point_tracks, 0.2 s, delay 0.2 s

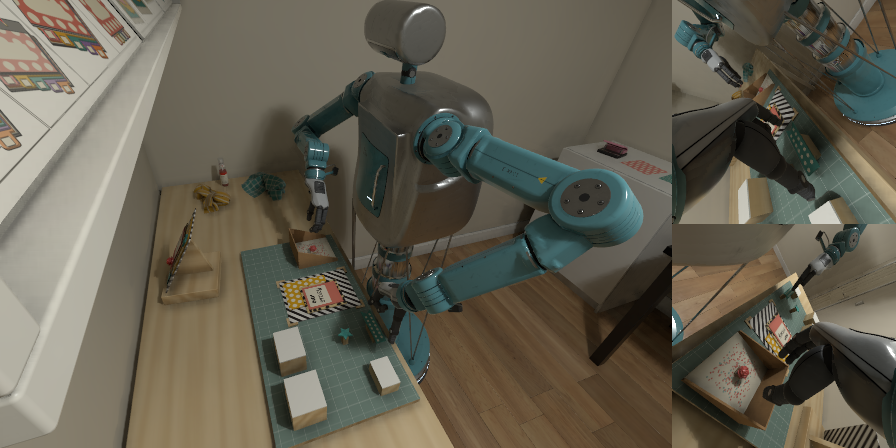R -75 -3 1052, -32 82 47, 33 56 -76, 50, tips 15 14 124, 21 79 125, 4 79 125. L 109 231 804, -29 83 47, 34 55 -76, 72, tips 15 12 123, 16 -105 124, 6 -43 74. Base. Camera 1550, 3 -81 -59
0: (322.8, 189.1, 0.996)
1: (308.4, 216.0, 1.079)
2: (314.5, 228.2, 1.025)
3: (0.015, 0.014, 0.124)
4: (0.021, 0.079, 0.125)
5: (0.004, 0.079, 0.125)
10: (398.7, 281.0, 0.747)
11: (388.4, 333.0, 0.769)
12: (371.8, 303.8, 0.839)
13: (0.015, 0.012, 0.123)
14: (0.016, -0.105, 0.124)
15: (0.006, -0.043, 0.074)
base: (0.000, 0.000, 0.000)

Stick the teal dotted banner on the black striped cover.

0: (322.9, 189.0, 0.996)
1: (308.5, 215.9, 1.079)
2: (314.7, 228.2, 1.025)
3: (0.015, 0.013, 0.124)
10: (398.0, 278.7, 0.756)
11: (387.5, 329.8, 0.779)
12: (371.2, 300.9, 0.848)
14: (0.016, -0.106, 0.124)
